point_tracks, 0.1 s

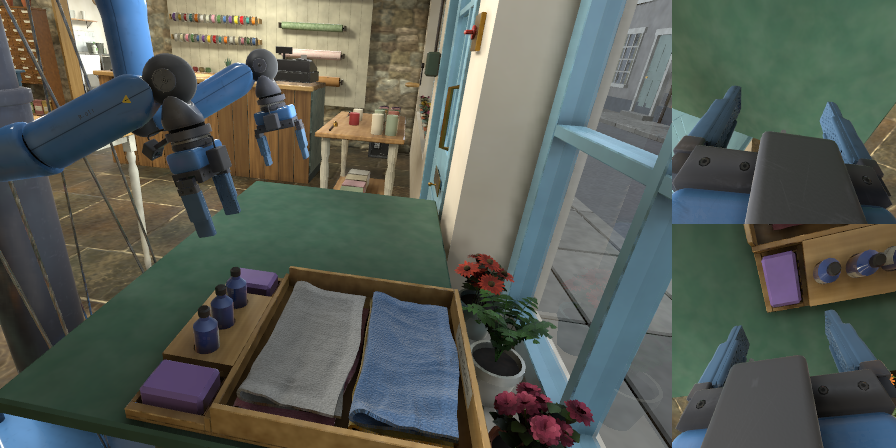R -198 -11 657, 22 91 35, -17 39 -90, 88. L -128 -173 1000, 22 91 35, -96 13 24, 91. Base. Camera 1189, 6 -91 -40
0: (193.5, 147.4, 0.615)
1: (231.6, 205.5, 0.706)
2: (203.1, 229.5, 0.608)
10: (272.8, 108.9, 0.958)
11: (265.7, 159.8, 1.013)
12: (305.8, 152.2, 0.986)
base: (0.000, 0.000, 0.000)

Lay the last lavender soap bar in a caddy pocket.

0: (177.6, 139.2, 0.613)
1: (223.8, 196.9, 0.703)
2: (192.3, 220.9, 0.601)
10: (269.8, 106.9, 0.957)
11: (265.0, 158.6, 1.012)
12: (304.6, 149.0, 0.983)
